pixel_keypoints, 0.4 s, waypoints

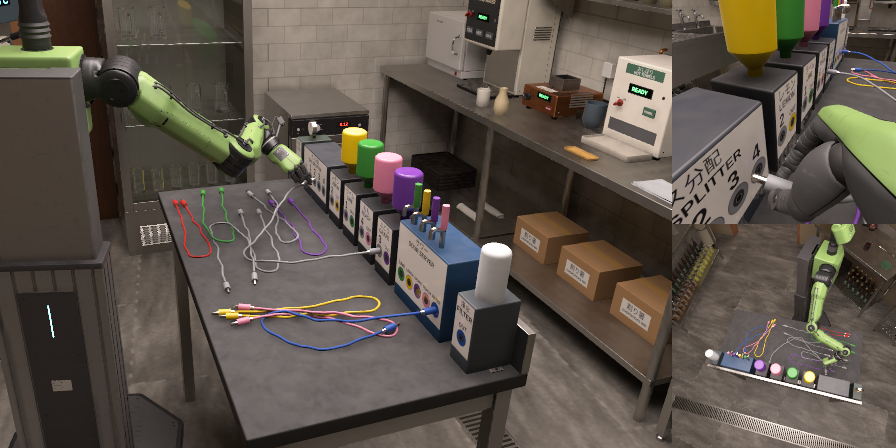R -91 -136 2035, 48 66 58, 49 34 -80, 3, tips 15 34 124, 15 60 126, 7 45 63, -10 43 56. Base. Camera 845, 4 -90 -42

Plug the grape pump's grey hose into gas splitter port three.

R454392514468439508469441511t503508497i501491498m500500501r500500500 B500500500
